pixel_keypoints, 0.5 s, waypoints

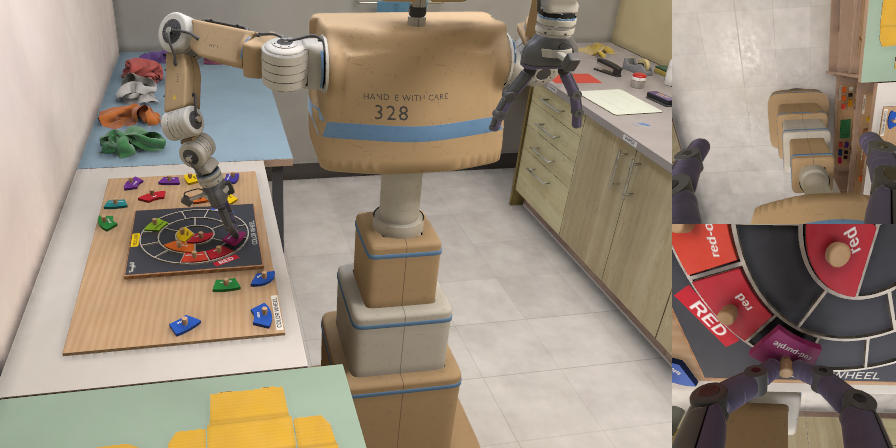R -255 18 1659, 29 81 51, -15 -48 86, 6, tips 0 -10 145, 0 13 146. L 342 -174 1123, -3 87 49, -98 6 -16, 126, tips 0 75 146, 0 -74 147. Base. Camera 897, 3 -87 -49

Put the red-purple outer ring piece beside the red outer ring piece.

R380454498399515501398509497t500515493i500478489 L712241500658348500738344500 B500500500
